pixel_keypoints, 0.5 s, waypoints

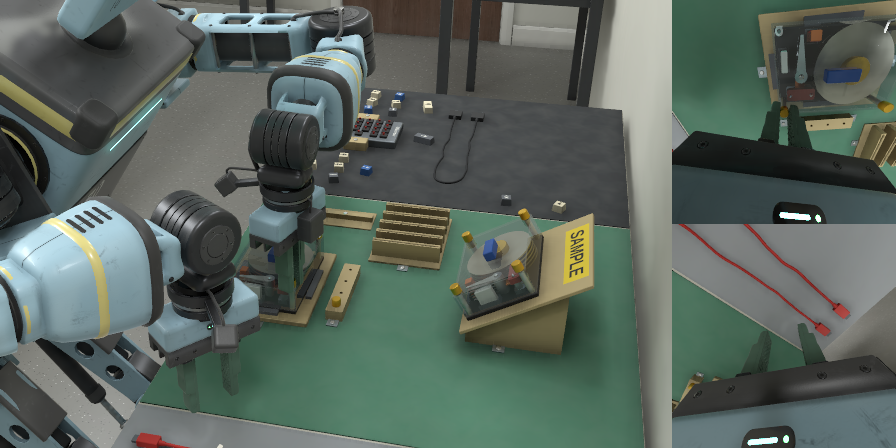R -140 187 1040, 1 86 51, -81 30 -50, 39. L -61 74 1250, 1 86 52, 52 -45 73, 12. Base. Camera 765, 0 -86 -51

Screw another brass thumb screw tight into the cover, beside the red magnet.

R367617500 L451466499461579493447584506
